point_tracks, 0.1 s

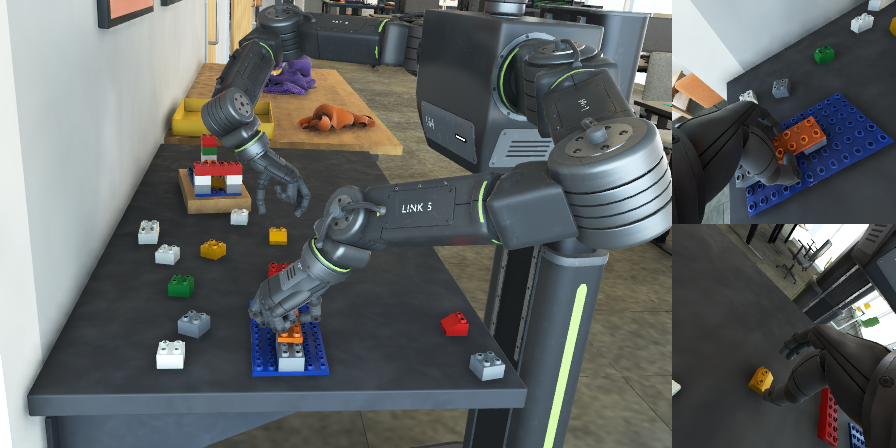R -103 -29 1215, -7 94 35, 99 2 13, 51, tips 13 7 105, 20 71 105, 5 72 105, -9 34 55, -19 34 49. L -65 137 885, 1 80 60, 99 -11 13, 17, tips 14 -18 90, 15 -58 91, 5 -38 55, -9 -36 49, -18 -35 44. Base. Camera 465, 7 -94 -35
0: (281.5, 144.0, 1.173)
1: (259.5, 207.0, 1.210)
2: (298.3, 208.1, 1.220)
3: (0.013, 0.007, 0.105)
4: (0.020, 0.071, 0.105)
5: (0.005, 0.072, 0.105)
6: (-0.009, 0.034, 0.055)
7: (-0.019, 0.034, 0.049)
10: (281.0, 256.4, 0.813)
11: (299.9, 323.5, 0.887)
12: (272.8, 326.9, 0.883)
13: (0.014, -0.018, 0.090)
14: (0.015, -0.058, 0.091)
15: (0.005, -0.038, 0.055)
16: (-0.009, -0.036, 0.049)
17: (-0.018, -0.035, 0.044)
base: (0.000, 0.000, 0.000)

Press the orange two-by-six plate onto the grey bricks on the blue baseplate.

0: (281.1, 144.1, 1.173)
1: (259.0, 207.1, 1.210)
2: (297.9, 208.2, 1.219)
4: (0.020, 0.072, 0.105)
6: (-0.009, 0.034, 0.054)
7: (-0.018, 0.034, 0.049)
10: (280.1, 258.9, 0.814)
11: (293.6, 326.3, 0.887)
12: (277.7, 328.4, 0.885)
13: (0.014, -0.028, 0.087)
14: (0.016, -0.047, 0.088)
16: (-0.008, -0.036, 0.049)
17: (-0.018, -0.035, 0.045)
